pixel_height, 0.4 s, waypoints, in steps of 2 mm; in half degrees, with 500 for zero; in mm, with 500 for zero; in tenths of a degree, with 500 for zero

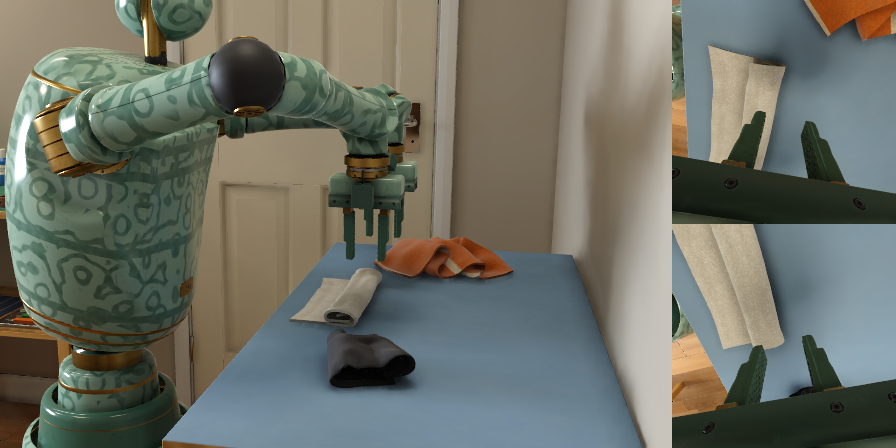R 49 301 1221, 0 100 0, 98 0 -22, 39. L 87 302 1388, 1 100 1, 98 0 -21, 39. Base. Camera 1217, 0 21 98, 100 -1 0

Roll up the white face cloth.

R359303415503500516500 L375276413503500516500 B500500500
